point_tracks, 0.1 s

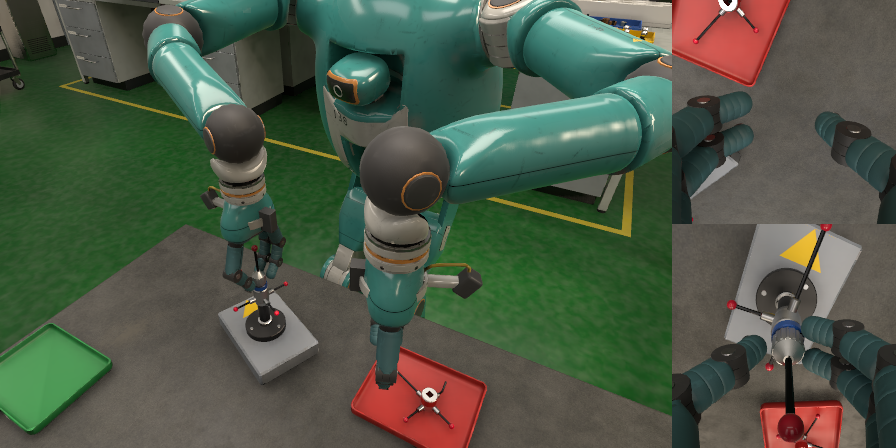R -122 79 675, 1 81 59, 49 -51 70, 22, tips 0 -20 145, 12 19 147, -12 19 147. L 56 147 492, 0 81 58, -13 58 -81, 39, tips 0 29 146, 12 -28 147, -12 -27 146. Base. Camera 613, -1 -81 -59
0: (245.9, 209.8, 0.605)
1: (247.5, 282.4, 0.661)
2: (264.2, 266.3, 0.690)
3: (0.000, -0.020, 0.145)
4: (0.012, 0.019, 0.147)
5: (-0.012, 0.019, 0.147)
10: (392.4, 274.7, 0.422)
11: (383.5, 376.5, 0.469)
12: (385.5, 333.4, 0.516)
13: (0.000, 0.029, 0.146)
14: (0.012, -0.028, 0.147)
15: (-0.012, -0.027, 0.146)
base: (0.000, 0.000, 0.000)

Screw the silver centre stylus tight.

0: (247.9, 209.9, 0.605)
1: (254.9, 283.7, 0.658)
2: (259.5, 265.1, 0.692)
5: (-0.012, 0.018, 0.147)
10: (392.3, 274.8, 0.423)
11: (383.3, 376.7, 0.469)
12: (385.3, 333.3, 0.516)
13: (0.000, 0.028, 0.145)
